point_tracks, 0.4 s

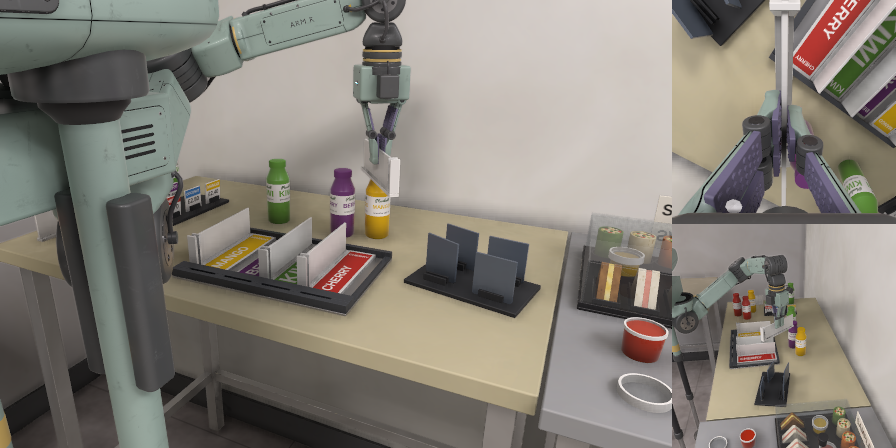R 74 -121 905, 0 94 35, -98 7 -20, 3. Base. Camera 1241, 1 -94 -34
0: (380.2, 81.5, 0.862)
1: (384.1, 152.6, 0.907)
2: (371.5, 153.2, 0.903)
base: (0.000, 0.000, 0.000)

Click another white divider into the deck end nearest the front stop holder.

0: (367.1, 131.2, 0.807)
1: (371.0, 205.8, 0.845)
2: (359.1, 204.5, 0.851)
